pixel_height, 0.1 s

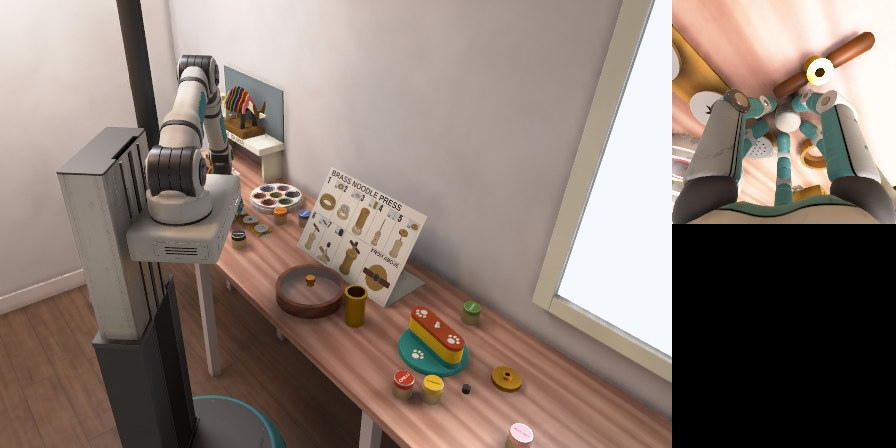R -366 981 1632, 0 100 0, -70 0 71, 42, tips 0 -29 147, 28 -9 147, 17 23 147, -17 23 146, -27 -9 147. Base. Camera 1004, 2 52 85, 100 -4 0

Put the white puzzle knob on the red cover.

R226216023500500500489t500508500i493503500m496494500r504495500l507502500 B500500500
